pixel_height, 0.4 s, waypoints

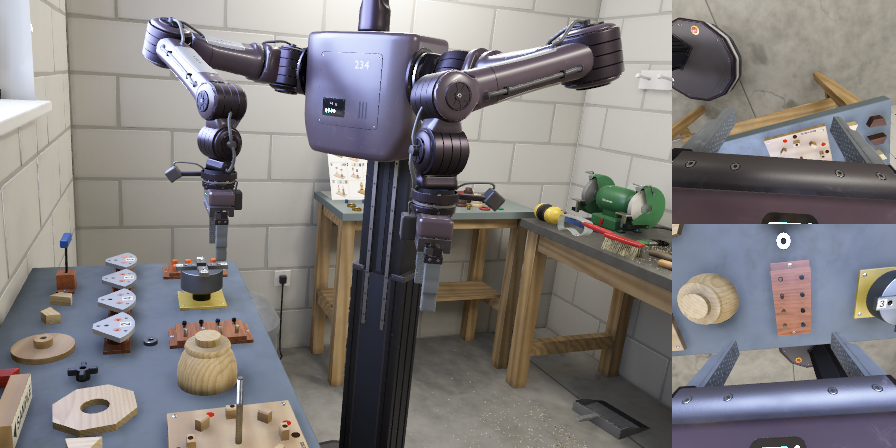R -216 343 1114, -1 100 0, -30 -1 95, 106. L 155 299 822, 0 100 0, -6 0 -100, 110. Base. Camera 552, 2 25 97, 100 -7 0

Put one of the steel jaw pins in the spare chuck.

R229287118500500499431 L424288252500500500500 B499500500
